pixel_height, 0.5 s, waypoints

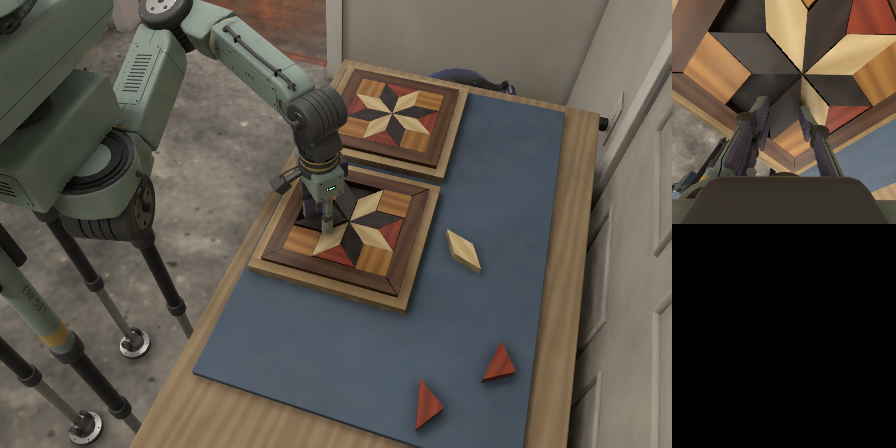R -30 820 649, 0 100 0, 46 0 -89, 38. Base. Camera 878, 0 79 61, 100 0 0

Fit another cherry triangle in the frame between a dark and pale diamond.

R320216057500500500515 B500500500
